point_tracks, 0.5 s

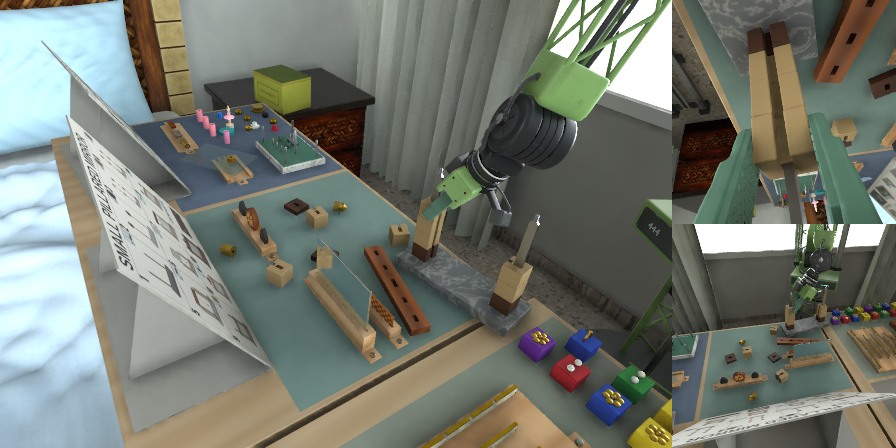R 183 -22 817, -39 45 81, -74 37 -56, 34. Base. Camera 585, 4 -81 -59
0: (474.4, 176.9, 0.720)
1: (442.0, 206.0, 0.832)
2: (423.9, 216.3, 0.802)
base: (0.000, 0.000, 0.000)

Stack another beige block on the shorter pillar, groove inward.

0: (474.5, 176.8, 0.720)
1: (444.3, 204.7, 0.836)
2: (421.5, 217.6, 0.798)
